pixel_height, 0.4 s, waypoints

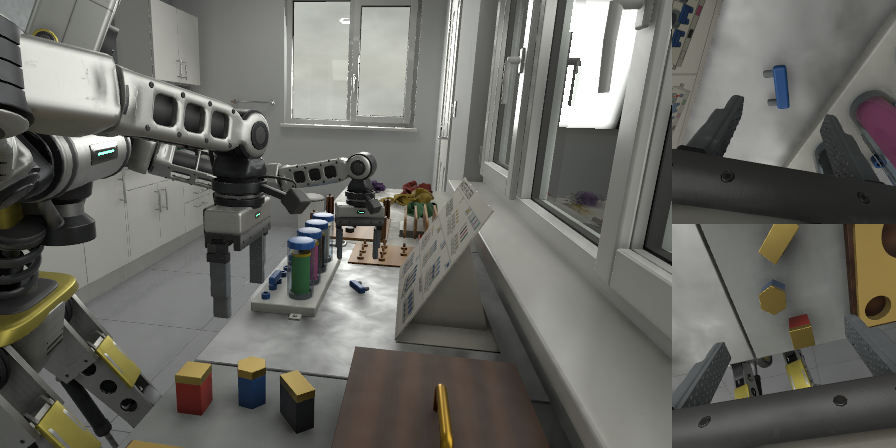R -121 239 580, 0 100 0, -19 0 -98, 110. L 61 327 1039, 0 100 0, -100 0 -9, 75. Base. Camera 420, 1 24 97, 100 -3 0

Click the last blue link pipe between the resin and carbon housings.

R241289181 L356252094499591499500 B500500500
